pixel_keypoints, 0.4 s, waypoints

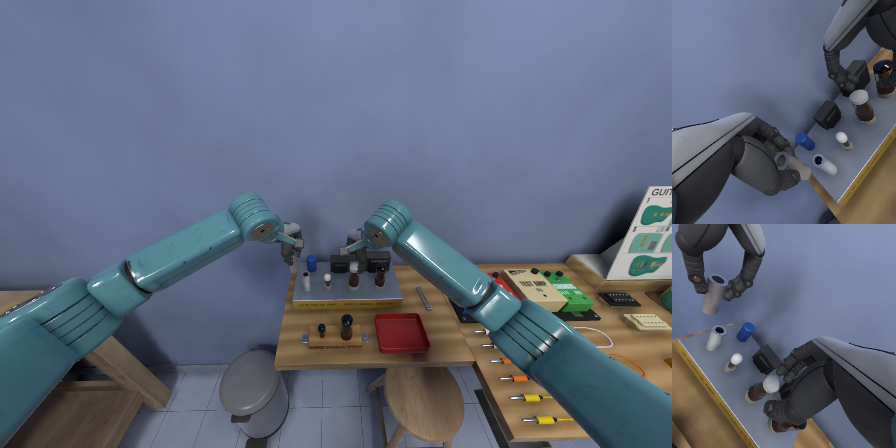R 58 105 609, 0 83 56, -23 -55 81, 38, tips 15 20 124, 24 73 125, 6 73 125. L -117 89 605, 0 82 57, -18 57 -80, 18, tips 15 -30 124, 24 -63 125, 7 -63 125. Base. Camera 608, 0 -82 -57

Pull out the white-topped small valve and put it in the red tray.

R494510551496573543492548549t500500500i500500499m500500500 L414494475423554487426546468t500491497i499504499m500505498
